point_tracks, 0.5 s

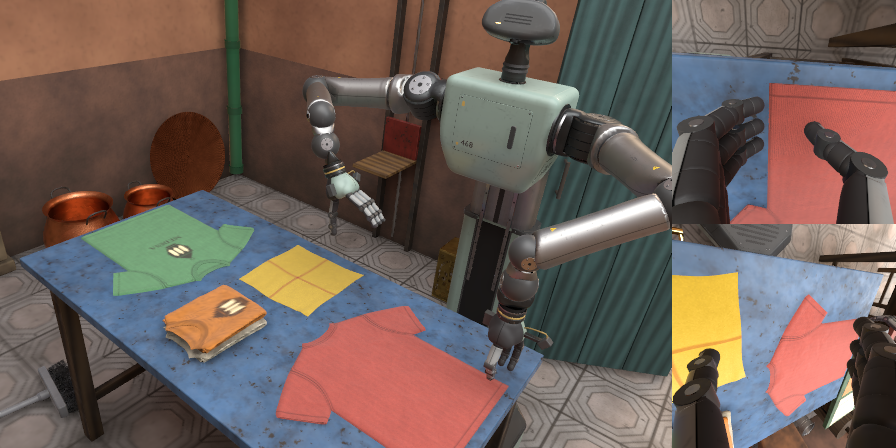R 51 3 1485, 34 93 15, 80 -20 -57, 126, tips 0 -75 145, 23 74 147, 0 74 147, -23 74 147. L 369 326 1232, -5 87 48, -64 34 -69, 39, tips 0 30 145, 23 -28 147, 0 -28 147, -23 -28 147. Base. Camera 1716, 6 -87 -48
0: (338.8, 183.2, 1.466)
1: (332.6, 229.1, 1.526)
2: (375.9, 218.5, 1.443)
3: (0.000, -0.075, 0.145)
4: (0.023, 0.074, 0.147)
5: (0.000, 0.074, 0.147)
6: (-0.023, 0.074, 0.147)
10: (506.7, 324.3, 1.174)
11: (490.1, 372.3, 1.211)
12: (501.3, 358.6, 1.252)
13: (0.000, 0.030, 0.145)
14: (0.023, -0.028, 0.147)
15: (0.000, -0.028, 0.147)
16: (-0.023, -0.028, 0.147)
base: (0.000, 0.000, 0.000)

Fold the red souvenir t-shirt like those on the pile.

0: (370.6, 206.9, 1.393)
1: (367.3, 256.9, 1.439)
2: (416.7, 235.6, 1.390)
10: (506.8, 324.5, 1.173)
11: (490.1, 372.5, 1.211)
12: (501.5, 358.7, 1.252)
